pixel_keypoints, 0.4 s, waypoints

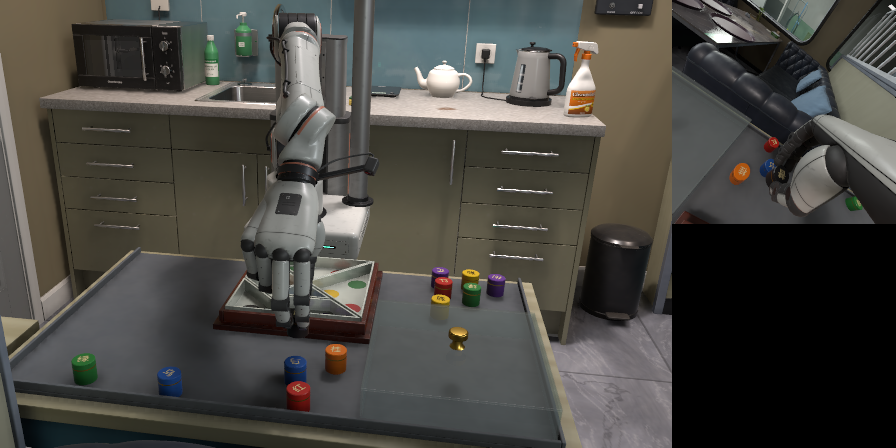R -57 132 978, -2 94 34, -18 34 -93, 26, tips 22 42 176, 34 89 178, 9 90 178, -14 60 79, -31 60 72. Base. Camera 1363, 2 -93 -36

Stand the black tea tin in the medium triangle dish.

R420478616424570604418582622t501510498i499496499m500495498r500500500l501500500 B500500500
